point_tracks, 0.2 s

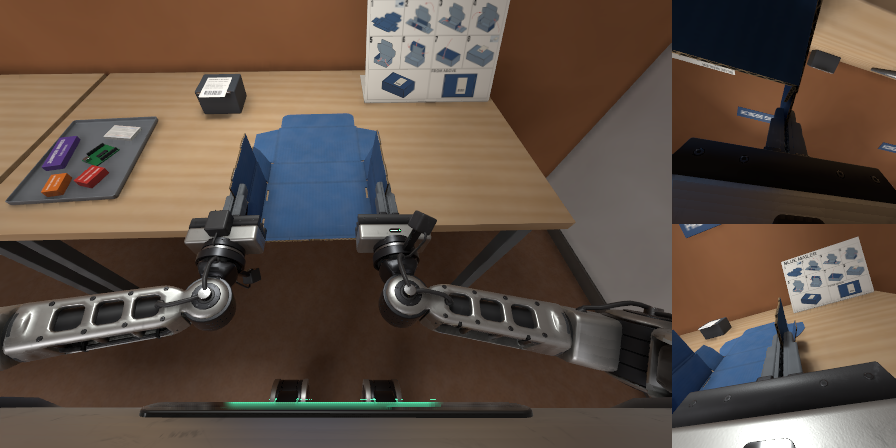R 88 -63 480, -3 -82 57, 100 0 5, 2. L -179 -59 478, -3 -82 58, -100 5 3, 2. Base. Head 0 55. Camera 479, 0 -57 -82
0: (392.1, 245.1, 0.411)
1: (376.2, 189.0, 0.479)
2: (388.1, 189.1, 0.480)
10: (223.9, 247.6, 0.409)
11: (232.4, 191.5, 0.478)
12: (244.3, 190.8, 0.478)
base: (0.000, 0.000, 0.000)
head: (0.001, 0.959)

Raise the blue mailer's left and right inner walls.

0: (387.4, 236.3, 0.423)
1: (373.3, 182.4, 0.490)
2: (383.3, 183.8, 0.494)
10: (198.7, 239.9, 0.422)
11: (211.5, 186.8, 0.493)
12: (221.0, 185.0, 0.489)
head: (0.001, 0.957)
